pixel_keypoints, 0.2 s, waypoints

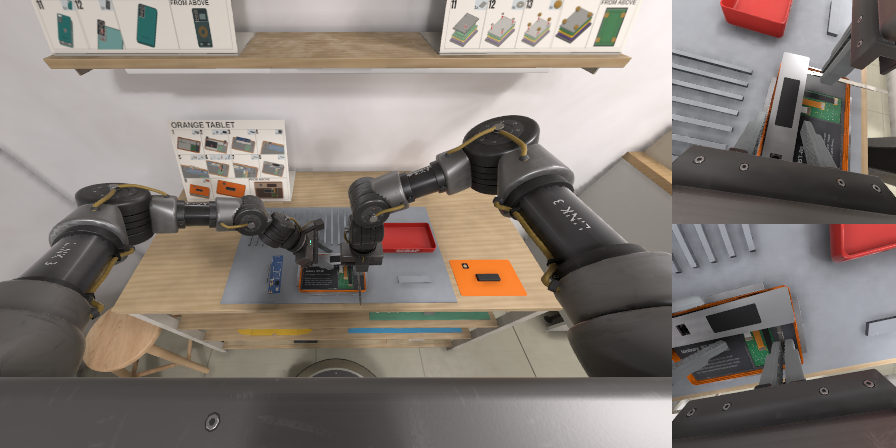R 68 141 678, 0 63 78, 100 -1 0, 5. L -23 109 717, 64 45 62, 3 79 -61, 50. Base. Head 0 52. Camera 668, 0 -61 -79

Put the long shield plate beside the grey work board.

R525536500518568500524568500 L465527499492562503492537495 B500500500
